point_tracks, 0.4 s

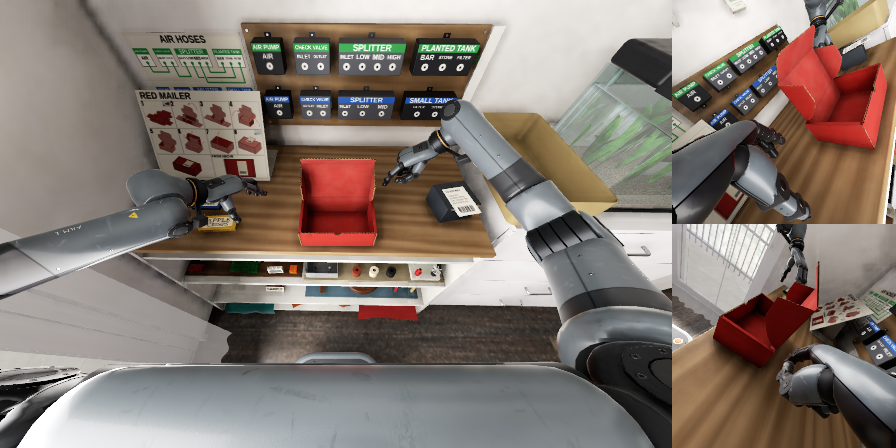R 220 -134 713, 0 58 82, -100 -7 6, 0, tips 35 77 95, 30 110 121, 6 40 65, -13 38 59. L -251 -50 629, 12 43 90, -56 78 -30, 80, tips 21 -3 126, 29 -106 123, 6 -94 126, -16 -85 123. Base. Head 0 55. Camera 1423, 0 -57 -82
0: (414.8, 148.8, 0.615)
1: (407.2, 181.0, 0.713)
2: (400.8, 180.6, 0.714)
3: (0.035, 0.077, 0.095)
4: (0.030, 0.110, 0.121)
5: (0.006, 0.040, 0.065)
6: (-0.013, 0.038, 0.059)
10: (221.1, 179.4, 0.522)
11: (233.3, 218.9, 0.615)
12: (257.5, 192.0, 0.644)
13: (0.021, -0.003, 0.126)
14: (0.029, -0.106, 0.123)
15: (0.006, -0.094, 0.126)
16: (-0.016, -0.085, 0.123)
base: (0.000, 0.000, 0.000)
head: (-0.002, 0.961)

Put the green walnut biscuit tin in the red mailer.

0: (414.8, 148.9, 0.615)
1: (407.2, 181.0, 0.712)
2: (400.8, 180.6, 0.714)
3: (0.036, 0.077, 0.094)
4: (0.030, 0.109, 0.121)
5: (0.006, 0.040, 0.064)
6: (-0.013, 0.038, 0.060)
10: (221.2, 179.4, 0.522)
11: (231.4, 221.1, 0.612)
12: (259.4, 190.0, 0.646)
13: (0.017, 0.013, 0.122)
14: (0.029, -0.106, 0.124)
15: (0.006, -0.107, 0.125)
16: (-0.018, -0.107, 0.121)
